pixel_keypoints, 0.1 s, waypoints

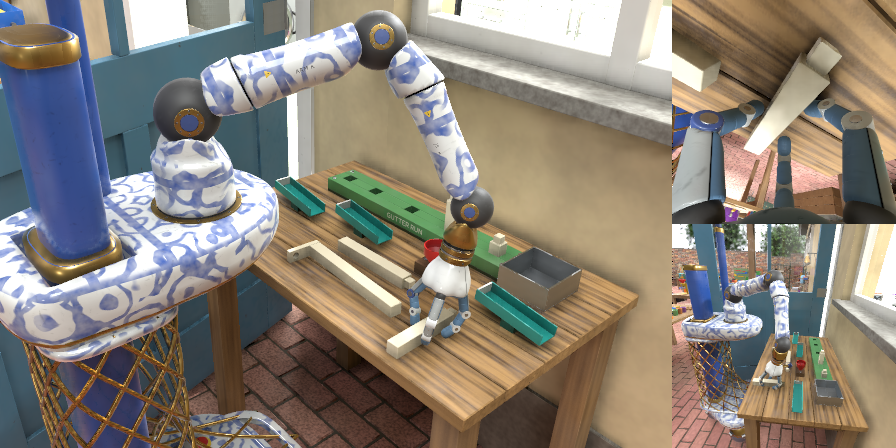R 175 197 1255, -24 90 36, 65 43 -62, 52, tips 0 -34 147, 29 17 146, -29 17 147. Base. Camera 800, 1 -88 -48

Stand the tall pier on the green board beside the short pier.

R611573502579643499603669504t500505500i496498500m505497500 B500500500
